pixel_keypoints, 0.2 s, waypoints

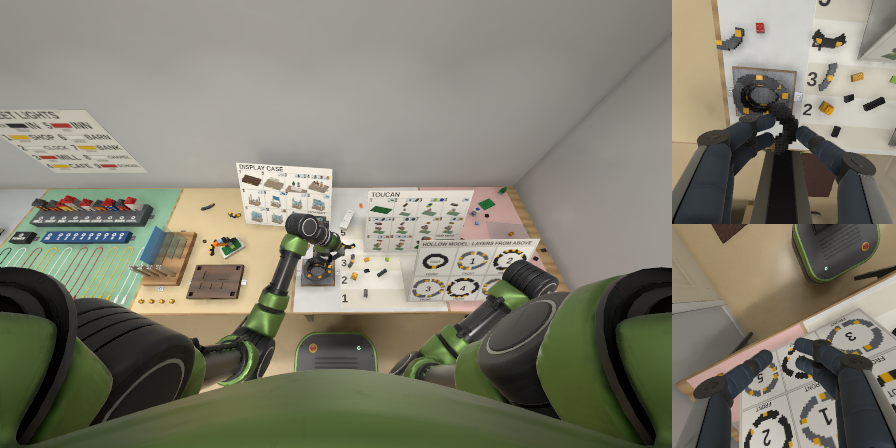R 499 266 683, 0 51 86, -93 -33 19, 24, tips 0 -21 146, 12 20 147, -12 20 147. L -28 123 832, -1 52 85, 100 2 0, 22, tips 0 21 145, 12 -18 146, -12 -18 147. Base. Head 0 59. Camera 960, 0 -51 -86

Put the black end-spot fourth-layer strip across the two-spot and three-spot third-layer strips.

R691616500671634499652623501i500500501m500500500 L491538572495557564488557564t500496499i500503499m500504499 B500500500
